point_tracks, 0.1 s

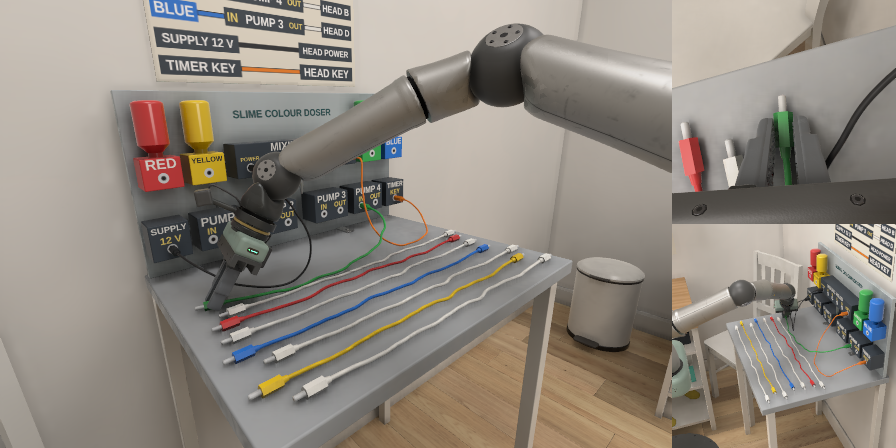R -196 122 575, -45 89 1, -45 -24 86, 13. Camera 287, -4 -96 -28
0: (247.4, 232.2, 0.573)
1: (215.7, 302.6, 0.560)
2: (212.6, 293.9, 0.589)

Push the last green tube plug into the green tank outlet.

0: (247.9, 228.0, 0.571)
1: (215.3, 296.6, 0.565)
2: (213.6, 291.4, 0.582)
